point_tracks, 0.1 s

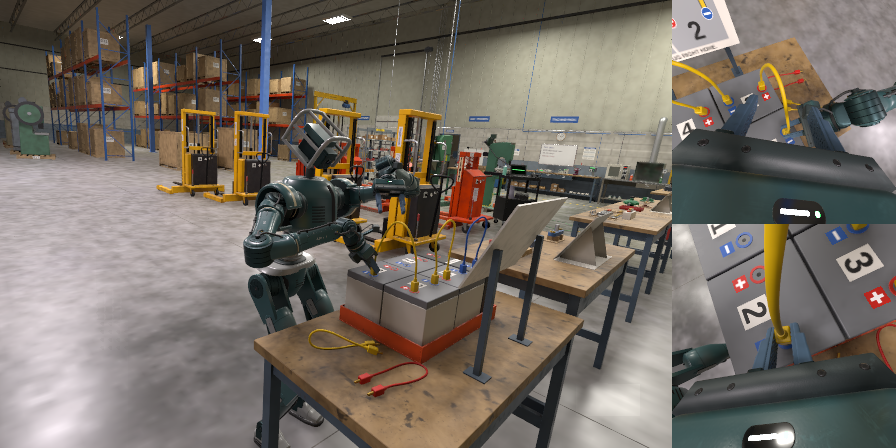R 137 159 1333, 51 70 50, 50 22 -83, 19. L 193 -49 1288, 3 84 -54, -99 -3 -11, 70. Base. Camera 665, 7 -97 -22
0: (357.2, 244.6, 1.273)
1: (370.0, 265.4, 1.349)
2: (376.4, 268.9, 1.316)
10: (386.9, 181.9, 1.353)
11: (378.0, 208.4, 1.283)
12: (403.3, 209.3, 1.293)
base: (0.000, 0.000, 0.000)

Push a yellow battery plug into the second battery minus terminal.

0: (357.6, 246.2, 1.276)
1: (372.0, 267.7, 1.344)
2: (375.3, 269.6, 1.327)
10: (386.9, 181.9, 1.353)
11: (378.0, 208.5, 1.283)
12: (403.3, 209.3, 1.293)
